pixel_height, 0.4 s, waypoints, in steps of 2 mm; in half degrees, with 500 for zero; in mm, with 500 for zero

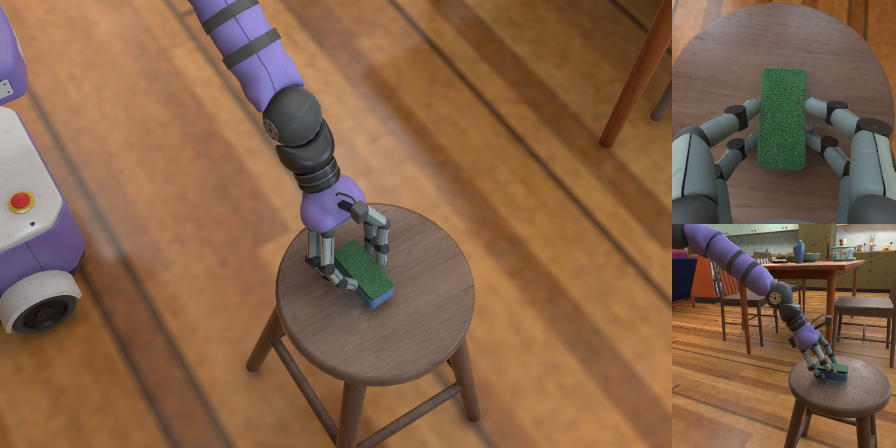R 51 1026 546, 37 82 -43, -76 0 -65, 40, tips 18 -29 146, 18 27 145, -18 26 145, -18 -30 145. Camera 1504, 2 86 52, 100 -2 0

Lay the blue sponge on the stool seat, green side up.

R395248249500500500485t500502500i499494498m499495498r499508498
